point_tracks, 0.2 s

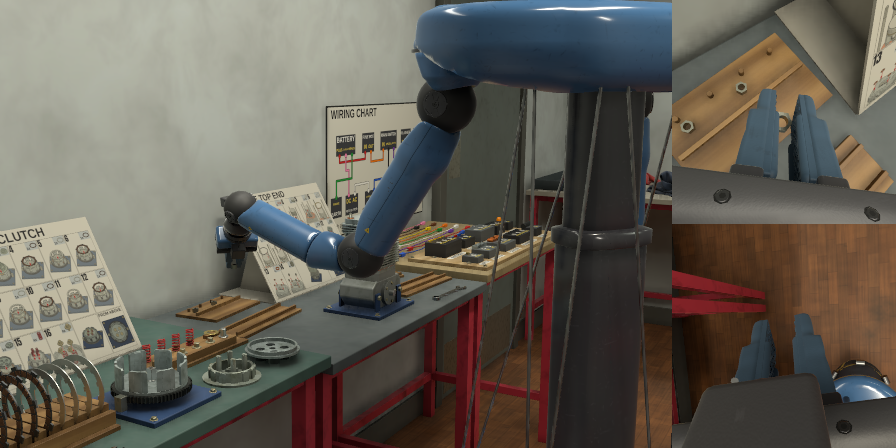R 653 65 2187, 7 76 65, 89 25 -39, 17. L -252 90 2099, -17 57 80, 97 -5 24, 14. Base. Camera 1349, 0 -99 -17
0: (596.2, 212.2, 2.109)
1: (582.7, 246.3, 2.194)
2: (597.4, 250.1, 2.180)
10: (236.1, 232.3, 2.002)
11: (239.4, 259.4, 2.103)
12: (225.6, 260.2, 2.095)
base: (0.000, 0.000, 0.000)

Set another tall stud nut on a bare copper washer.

0: (596.2, 212.2, 2.110)
1: (582.7, 246.3, 2.194)
2: (597.4, 250.1, 2.180)
10: (254.1, 219.5, 1.994)
11: (255.6, 247.4, 2.093)
12: (247.3, 247.8, 2.090)
